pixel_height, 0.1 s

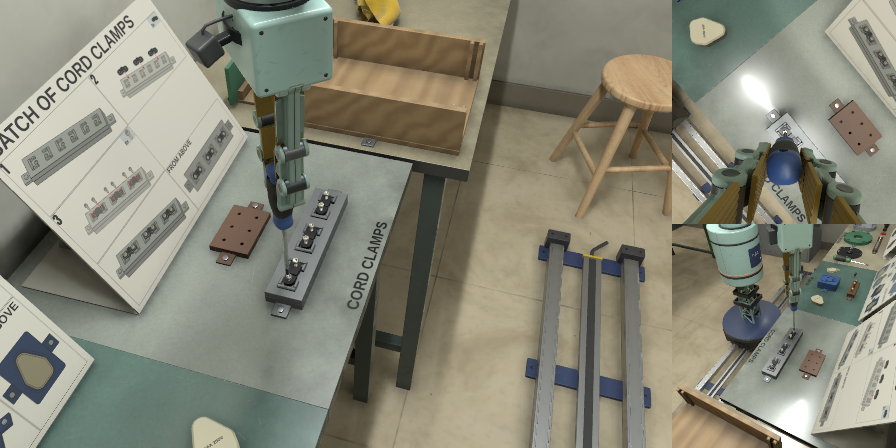R -63 508 572, 0 100 0, -43 0 90, 32. Camera 726, 0 71 70, 100 0 0

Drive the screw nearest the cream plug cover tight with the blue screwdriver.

R283179217501461500468
